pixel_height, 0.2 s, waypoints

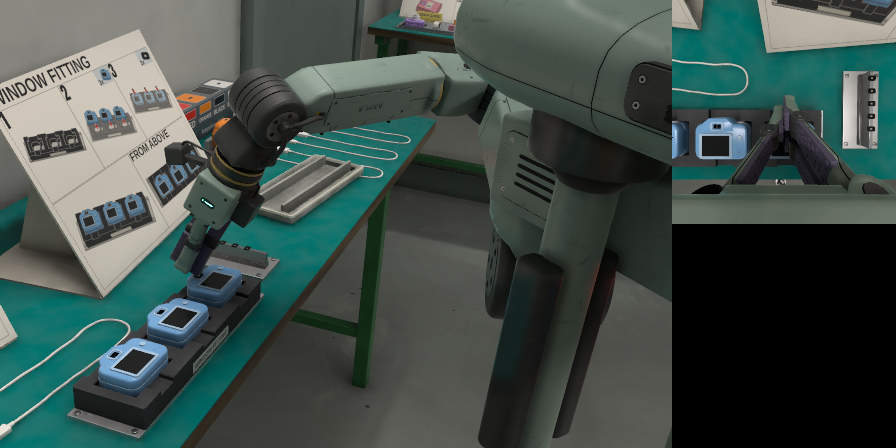R -157 481 858, -40 90 15, 33 -1 94, 0. Base. Camera 556, 3 44 90, 100 -7 0

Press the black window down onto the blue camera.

R187266064500500499500
